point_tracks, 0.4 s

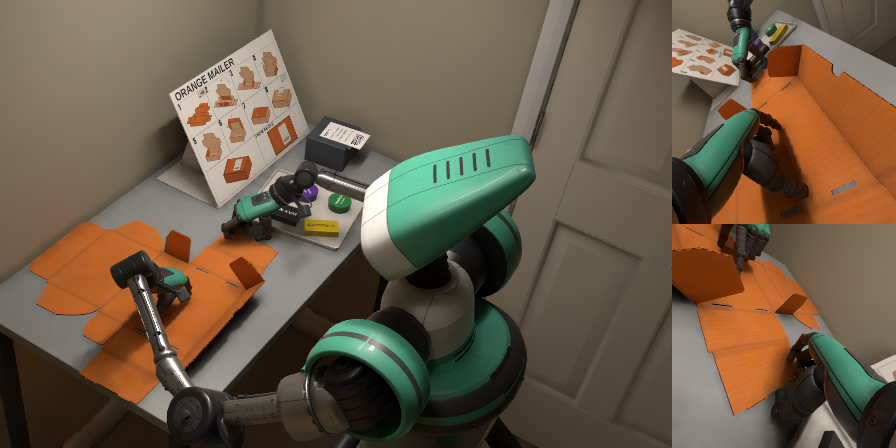R -213 41 2045, -26 76 59, -94 -6 -34, 29, tips 13 16 107, 16 76 108, 6 44 74, -10 40 66, -21 39 59. L -340 183 1832, -12 76 64, -46 53 -71, 67, tips 18 10 123, 14 -101 124, 6 -44 73, -10 -41 65, -21 -40 58. Base. Camera 2158, 12 -76 -64
0: (254.2, 200.7, 1.974)
1: (253.5, 241.3, 2.053)
2: (233.2, 240.2, 2.037)
3: (0.013, 0.016, 0.107)
4: (0.016, 0.076, 0.108)
5: (0.006, 0.044, 0.074)
6: (-0.010, 0.040, 0.066)
7: (-0.021, 0.039, 0.059)
10: (171.5, 269.0, 1.755)
11: (159.2, 323.6, 1.800)
12: (183.9, 298.4, 1.863)
13: (0.018, 0.010, 0.123)
14: (0.014, -0.101, 0.124)
15: (0.006, -0.044, 0.073)
16: (-0.010, -0.041, 0.065)
17: (-0.021, -0.040, 0.058)
base: (0.000, 0.000, 0.000)

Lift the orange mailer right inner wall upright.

0: (252.3, 199.1, 1.966)
1: (251.3, 240.1, 2.044)
2: (231.7, 239.0, 2.028)
3: (0.019, 0.018, 0.107)
7: (-0.022, 0.039, 0.060)
10: (169.6, 276.5, 1.763)
11: (160.4, 328.4, 1.815)
12: (181.0, 307.4, 1.866)
13: (0.015, 0.003, 0.124)
14: (0.015, -0.096, 0.126)
17: (-0.021, -0.039, 0.058)
